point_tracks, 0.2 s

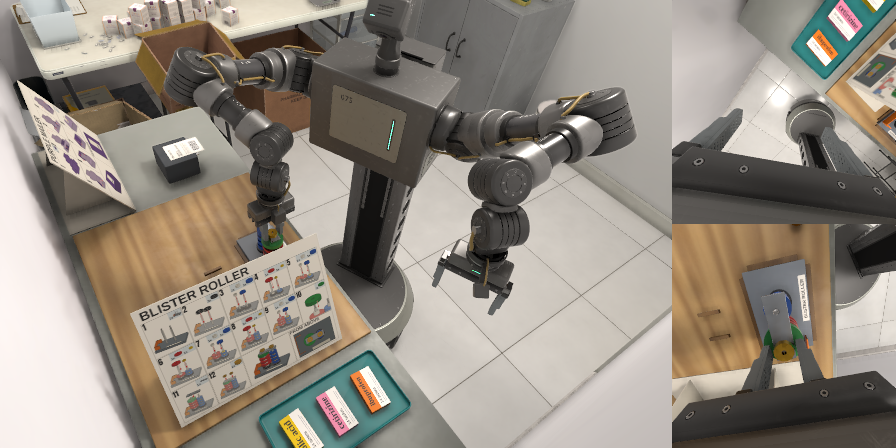R -169 22 1227, -8 66 75, 81 -40 44, 33. L 260 142 937, -8 66 75, -86 -42 28, 110. Base. Camera 1090, 8 -66 -75
0: (270.0, 199.7, 1.138)
1: (262.5, 235.5, 1.216)
2: (279.9, 227.3, 1.239)
10: (482.0, 257.4, 0.847)
11: (433.8, 278.5, 0.956)
12: (494.1, 308.4, 0.919)
base: (0.000, 0.000, 0.000)

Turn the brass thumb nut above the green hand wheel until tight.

0: (269.9, 199.2, 1.137)
1: (261.4, 235.5, 1.214)
2: (280.8, 226.4, 1.239)
10: (482.0, 257.4, 0.847)
11: (433.8, 278.5, 0.956)
12: (494.2, 308.4, 0.919)
